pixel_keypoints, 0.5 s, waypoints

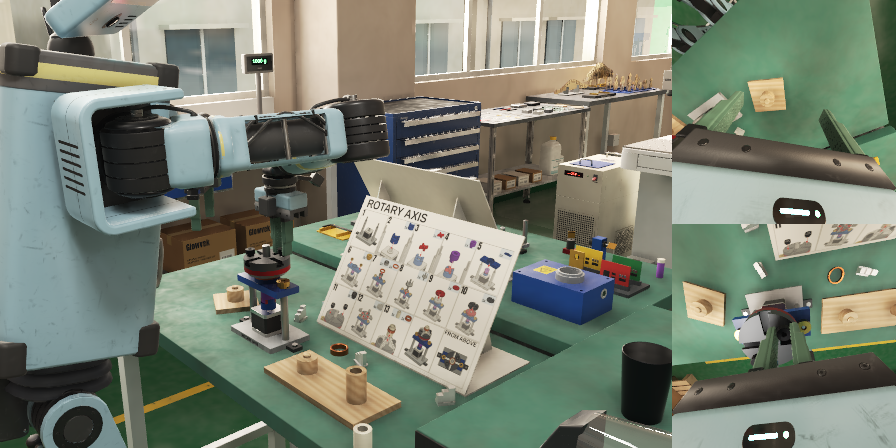R -110 49 1424, 1 96 28, 70 19 -69, 18. L -310 -13 1631, 2 96 28, 9 -28 96, 106. Base. Camera 643, -2 -96 -28

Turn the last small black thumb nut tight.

R444449500449531501443537499 L364415500374479500360501500 B500500500
